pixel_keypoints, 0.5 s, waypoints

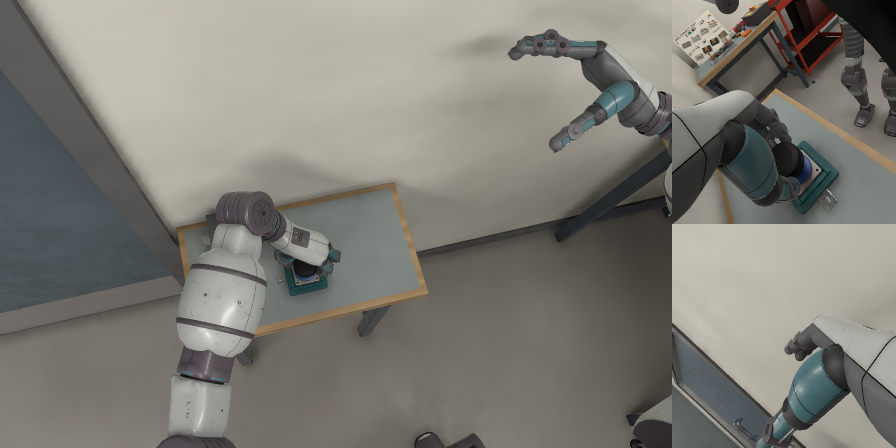R 293 -184 803, -94 31 -12, -32 -95 8, 119, tips 21 -14 152, 30 130 154, 6 130 155. L -68 87 1245, -7 34 94, -99 -11 -4, 49, tips 21 -23 153, 34 -93 155, 8 -92 154. Camera 1284, 6 -34 -94

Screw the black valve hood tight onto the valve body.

R779272499722375499688239499t500500500m500500500 L468534498457578490479539506t500504500i499497500m501496501
